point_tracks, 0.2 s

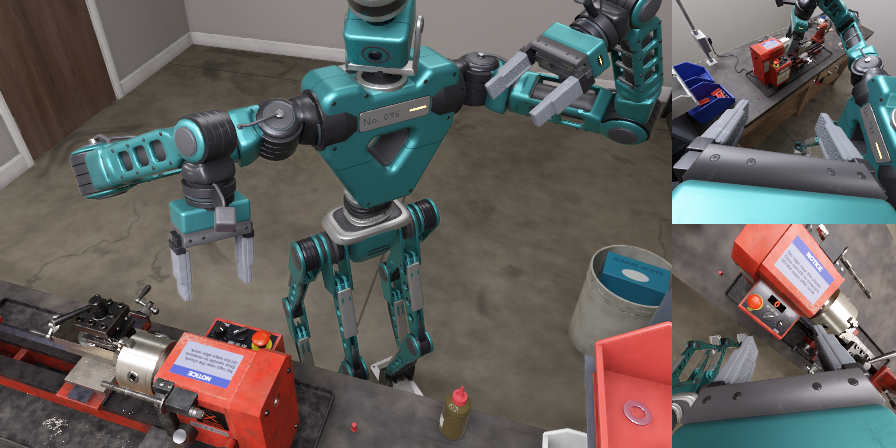R -171 80 743, -4 91 41, -82 21 -53, 79. L 264 -181 767, -75 65 10, -38 -55 74, 94. Camera 826, -2 -75 -66
0: (209.2, 201.0, 0.694)
1: (246.3, 270.5, 0.770)
2: (180.4, 289.1, 0.717)
10: (581.0, 42.6, 0.754)
11: (492.1, 85.1, 0.809)
12: (542.0, 114.8, 0.725)

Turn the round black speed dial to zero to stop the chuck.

0: (208.3, 210.0, 0.696)
1: (235.8, 278.4, 0.768)
2: (194.1, 292.0, 0.735)
10: (578.5, 50.5, 0.760)
11: (490.3, 92.4, 0.812)
12: (541.0, 122.4, 0.729)
